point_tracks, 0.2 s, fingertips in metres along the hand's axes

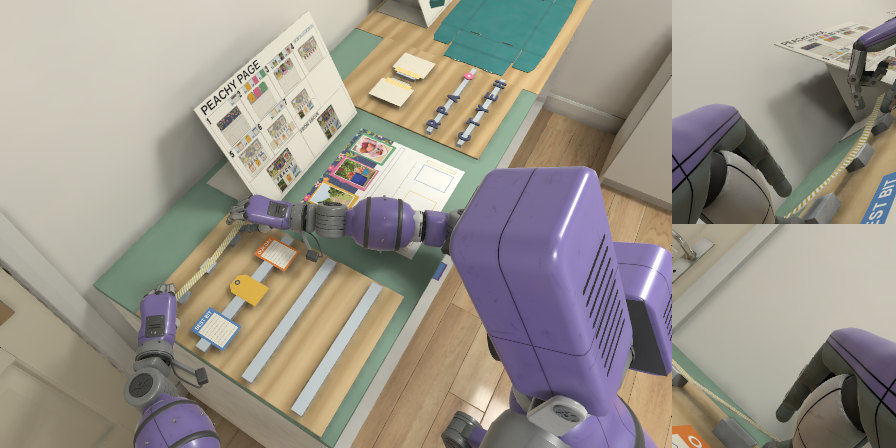R -225 1 1102, -74 21 64, -66 -43 -62, 10, tips 15 29 125, 15 63 126, 6 44 75, -10 40 66. L -336 154 999, -17 -15 97, 5 99 16, 10, tips 15 -29 124, 15 -64 125, 6 -44 74, -10 -40 66. Base. Camera 947, 0 -57 -82
0: (270.6, 211.3, 1.026)
1: (241.0, 226.3, 1.112)
2: (230.7, 220.6, 1.093)
3 thumb: (0.015, 0.029, 0.125)
4 index: (0.015, 0.063, 0.126)
5 middle: (0.006, 0.044, 0.075)
6 ring: (-0.010, 0.040, 0.066)
10: (161.0, 317.7, 0.882)
11: (172.3, 304.6, 1.002)
12: (170.9, 290.8, 0.997)
13 thumb: (0.015, -0.029, 0.124)
14 index: (0.015, -0.064, 0.125)
15 middle: (0.006, -0.044, 0.074)
16 ring: (-0.010, -0.040, 0.066)
base: (0.000, 0.000, 0.000)

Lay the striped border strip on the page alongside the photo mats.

0: (271.3, 212.3, 1.025)
1: (240.7, 224.8, 1.110)
2: (230.7, 221.2, 1.090)
3 thumb: (0.015, 0.031, 0.125)
5 middle: (0.006, 0.043, 0.075)
10: (164.3, 316.4, 0.882)
11: (171.1, 303.4, 0.999)
12: (171.4, 291.5, 0.996)
13 thumb: (0.015, -0.032, 0.124)
14 index: (0.016, -0.063, 0.125)
